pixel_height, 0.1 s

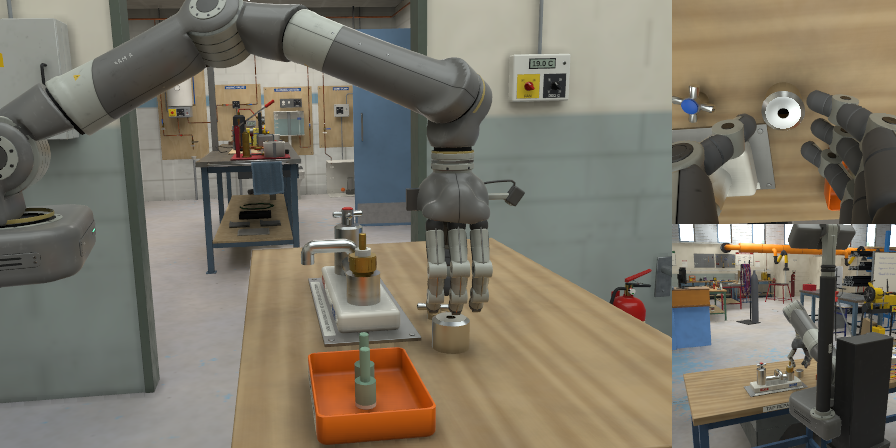R 162 262 828, 0 100 0, -1 0 -100, 56, tips 0 -41 176, 30 31 178, 0 39 179, -30 31 178. Camera 349, 0 19 98, 100 3 0

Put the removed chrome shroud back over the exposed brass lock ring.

R450299073500500500503t500497500i500530504m500503499r500530504
